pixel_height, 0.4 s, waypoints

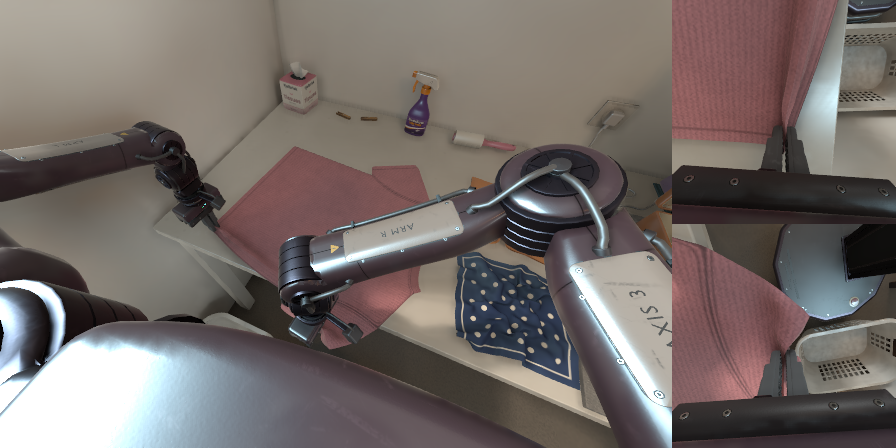R -40 601 147, 0 100 0, -50 0 -87, 5. L -353 600 421, 0 100 0, -50 0 -87, 3. Base. Head 20 54. Camera 628, 0 81 58, 100 0 0

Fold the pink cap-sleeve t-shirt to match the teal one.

R317322037499500501502 L212224031500500500497 B500500500
